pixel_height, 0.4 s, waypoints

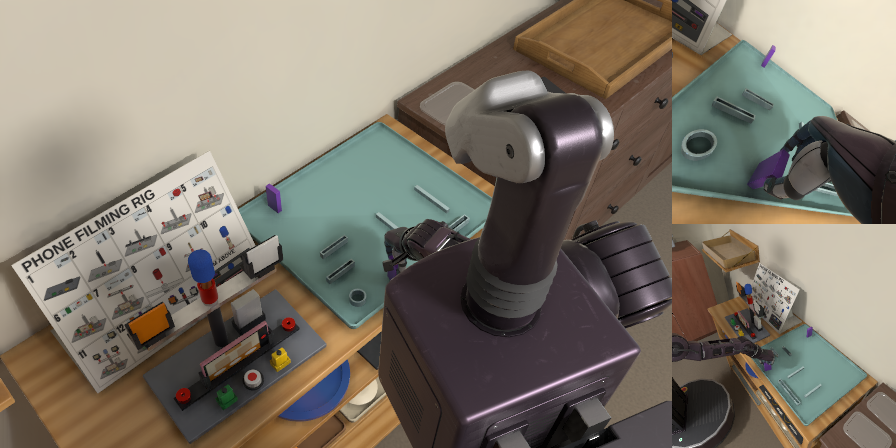R 113 1115 851, 0 100 0, -36 0 93, 21, tips 13 15 105, 12 61 106, 5 36 63, -8 34 55, -17 33 50. Base. Camera 1184, -1 76 65, 100 1 0

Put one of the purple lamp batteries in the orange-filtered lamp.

R394260074500500500483t501519495i502480494m500500496r500500497l500500498 B500500500
